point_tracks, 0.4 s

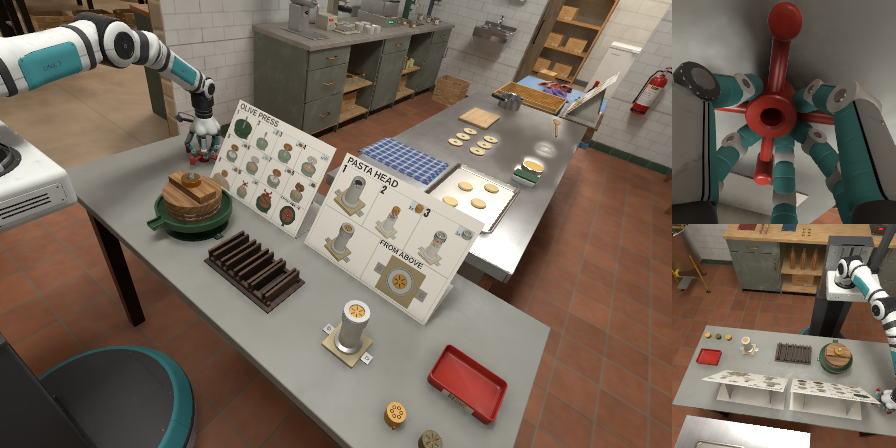R -492 -272 1343, -15 77 63, 89 -17 42, 24, tips 0 -41 146, 23 -8 146, 5 8 146, -6 9 146, -24 -8 146. Base. Camera 739, 14 -76 -63
0: (203.7, 122.3, 1.267)
1: (200.4, 152.4, 1.333)
2: (212.5, 151.4, 1.352)
3: (0.000, -0.041, 0.146)
4: (0.023, -0.008, 0.146)
5: (0.005, 0.008, 0.146)
6: (-0.006, 0.009, 0.146)
7: (-0.024, -0.008, 0.146)
base: (0.000, 0.000, 0.000)

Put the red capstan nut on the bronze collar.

0: (202.2, 116.1, 1.248)
1: (201.2, 146.9, 1.317)
2: (209.3, 146.1, 1.330)
3: (0.000, -0.025, 0.141)
4: (0.005, -0.001, 0.136)
5: (-0.006, -0.011, 0.132)
6: (0.005, -0.008, 0.133)
7: (-0.005, -0.002, 0.136)
